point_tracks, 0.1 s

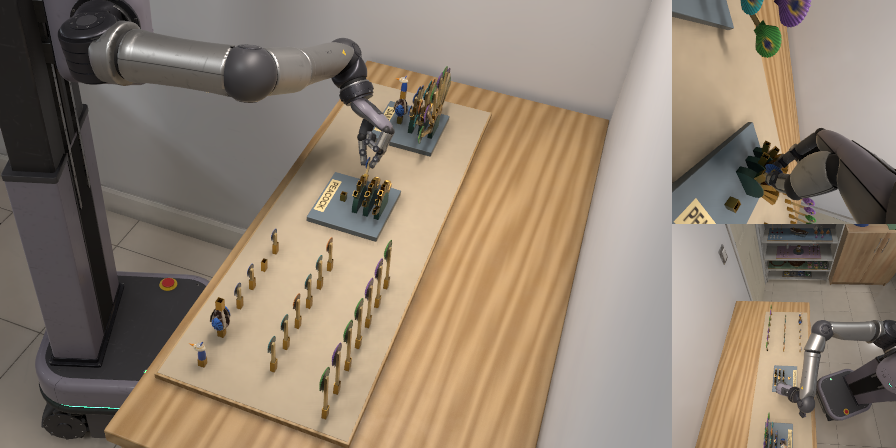R 63 -119 1515, -24 95 17, 92 29 -27, 0, tips 14 31 105, 15 46 106, 5 37 52, -8 34 49. Base. Camera 1015, 6 -74 -67
0: (384.4, 98.0, 1.494)
1: (363.3, 158.7, 1.517)
2: (373.1, 161.4, 1.512)
3: (0.014, 0.031, 0.105)
4: (0.015, 0.046, 0.106)
5: (0.005, 0.037, 0.052)
6: (-0.008, 0.034, 0.049)
base: (0.000, 0.000, 0.000)

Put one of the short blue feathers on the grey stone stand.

0: (383.9, 99.7, 1.493)
1: (362.8, 160.3, 1.517)
2: (372.6, 163.1, 1.512)
3: (0.015, 0.043, 0.101)
4: (0.016, 0.033, 0.102)
5: (0.005, 0.038, 0.052)
